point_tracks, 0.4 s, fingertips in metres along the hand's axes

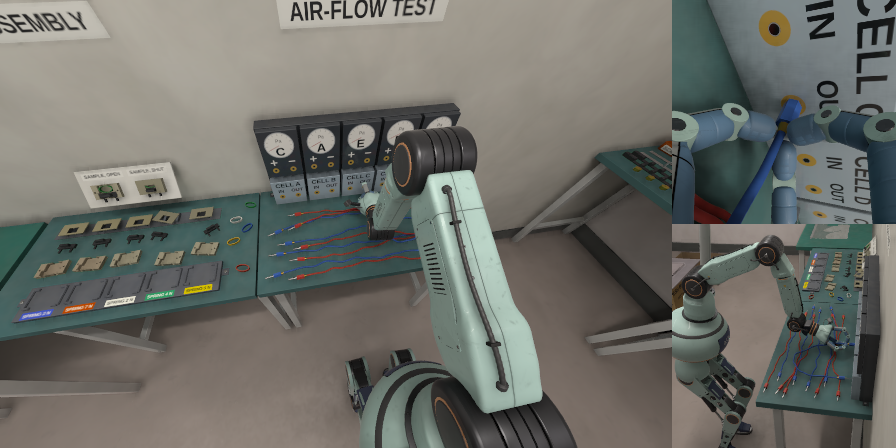R 122 -130 896, -5 -57 82, 64 -65 -41, 11, tips 0 -15 133, 10 6 131, -11 7 132. Base. Head -10 54. Camera 693, 0 -59 -81
0: (371.2, 205.9, 0.798)
1: (362.9, 193.2, 0.902)
2: (368.3, 187.8, 0.889)
3 thumb: (0.000, -0.015, 0.133)
4 index: (0.010, 0.006, 0.131)
5 middle: (-0.011, 0.007, 0.132)
base: (0.000, 0.000, 0.000)
head: (-0.175, 0.943)

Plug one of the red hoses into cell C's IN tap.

0: (371.3, 205.9, 0.796)
1: (361.6, 194.6, 0.904)
2: (369.8, 186.2, 0.884)
3 thumb: (0.000, -0.022, 0.133)
4 index: (0.018, 0.010, 0.133)
5 middle: (-0.020, 0.011, 0.133)
head: (-0.177, 0.940)
